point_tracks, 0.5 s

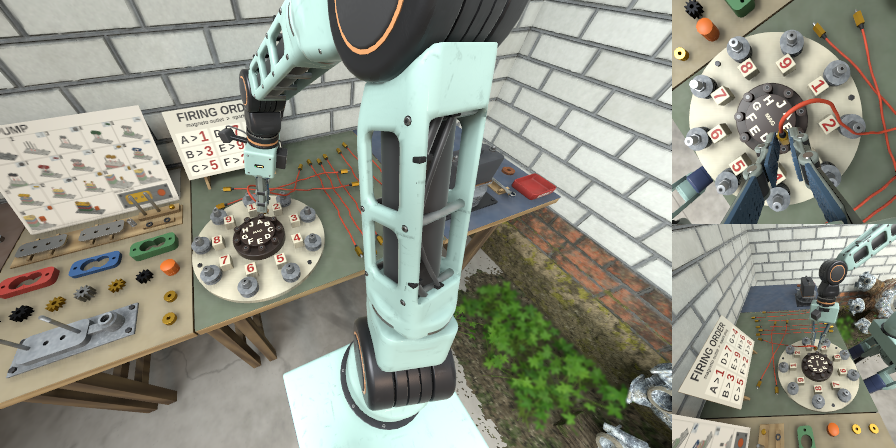R -192 -58 638, -22 64 74, -3 -76 65, 16. Base. Camera 591, 0 -65 -76
0: (262.1, 163.9, 0.549)
1: (261.1, 206.0, 0.626)
2: (263.3, 196.5, 0.650)
base: (0.000, 0.000, 0.000)

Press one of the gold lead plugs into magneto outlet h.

0: (256.2, 177.2, 0.581)
1: (239.1, 212.2, 0.642)
2: (239.6, 206.9, 0.654)
